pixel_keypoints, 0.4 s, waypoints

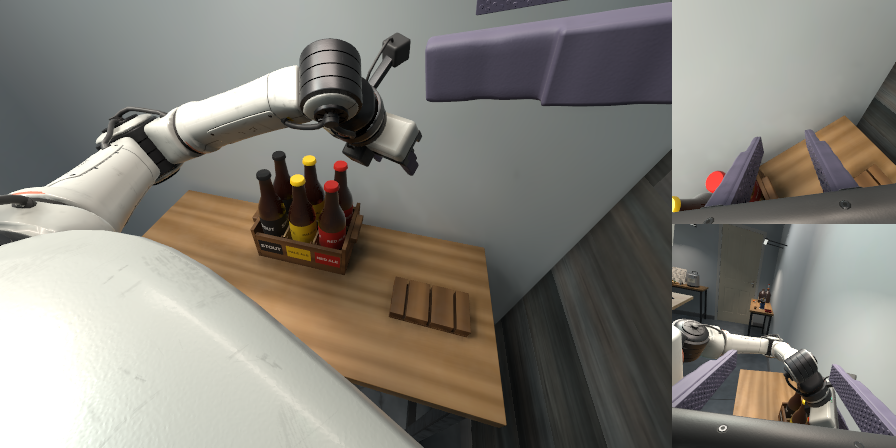R 82 -115 154, -86 -18 48, 45 -71 55, 128. L 109 -117 505, 44 9 89, 78 46 -43, 58. Base. Camera 1366, 0 -69 -73

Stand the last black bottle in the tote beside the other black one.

done
